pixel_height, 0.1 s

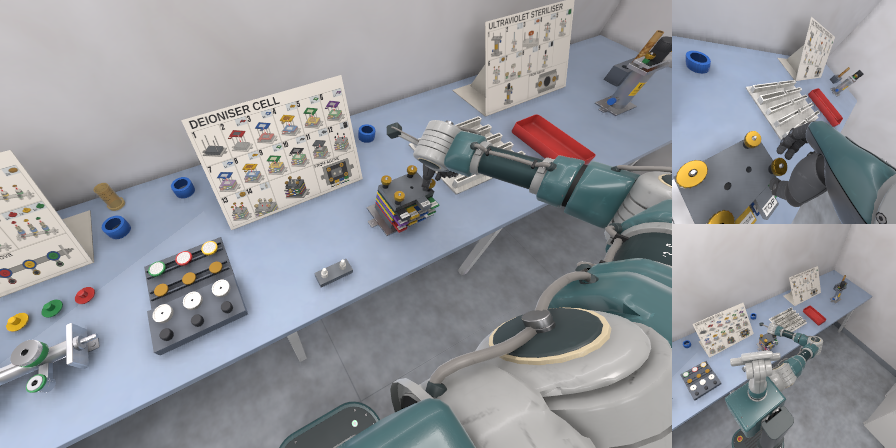R 237 576 533, 0 100 1, 60 -1 80, 35, tips 15 22 124, 24 71 125, 6 72 126, -10 42 59, -22 40 54. Base. Head -27 55. Camera 714, 0 82 57, 100 0 0

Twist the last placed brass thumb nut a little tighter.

R432173160500500500501t500500500i500501500m500500500r500499504l501499503 B500500500
